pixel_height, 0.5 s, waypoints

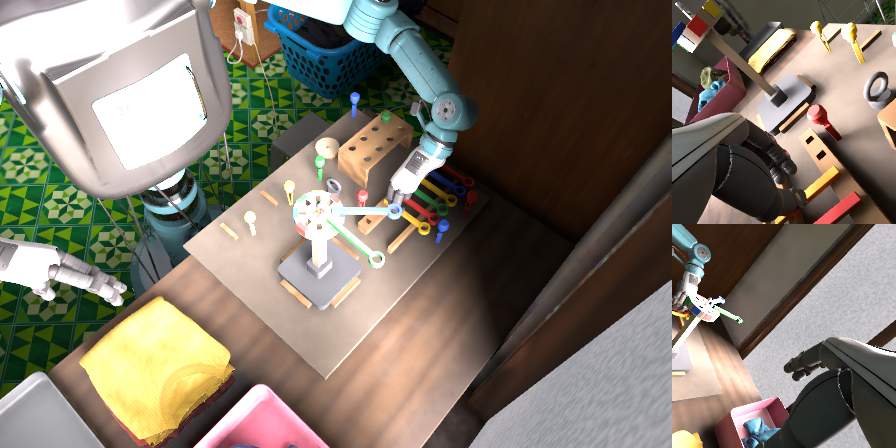R -327 638 285, 34 94 -4, 93 -34 -11, 96, tips 15 -12 123, 21 106 124, 4 106 125. L 156 908 622, 2 100 1, 67 -2 74, 17, tips 16 -31 124, 21 -63 126, 4 -63 125. Base. Camera 991, 1 85 53, 100 -2 0

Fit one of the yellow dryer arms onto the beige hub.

R079291353m500500500 L399208048500501500500t499498500i500502500m500502500
